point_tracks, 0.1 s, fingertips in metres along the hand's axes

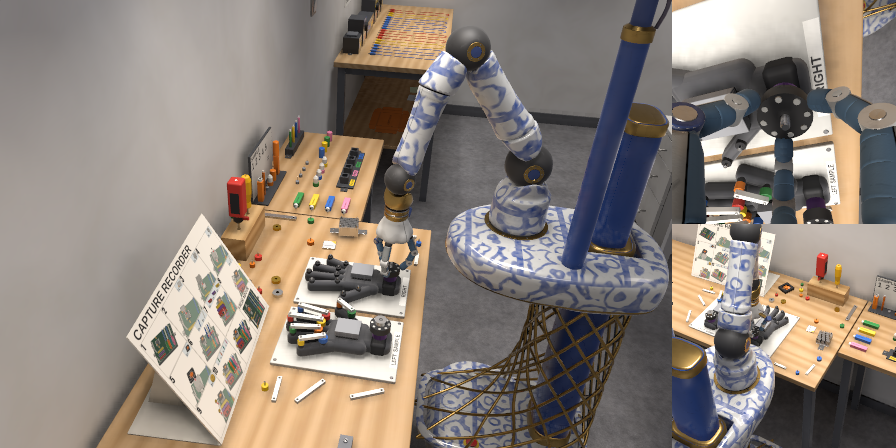R 141 106 1568, -4 84 54, 57 46 -68, 45, tips 0 -30 147, 26 15 147, -27 15 147. Base. Camera 1013, 3 -84 -54
0: (394.2, 224.9, 1.504)
1: (382.0, 257.9, 1.591)
2: (398.1, 270.7, 1.546)
3 thumb: (0.000, -0.030, 0.147)
4 index: (0.026, 0.015, 0.147)
5 middle: (-0.027, 0.015, 0.147)
base: (0.000, 0.000, 0.000)

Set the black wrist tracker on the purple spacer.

0: (394.2, 224.9, 1.504)
1: (380.8, 256.9, 1.594)
2: (399.5, 271.7, 1.543)
3 thumb: (0.000, -0.036, 0.147)
4 index: (0.031, 0.018, 0.147)
5 middle: (-0.032, 0.018, 0.147)
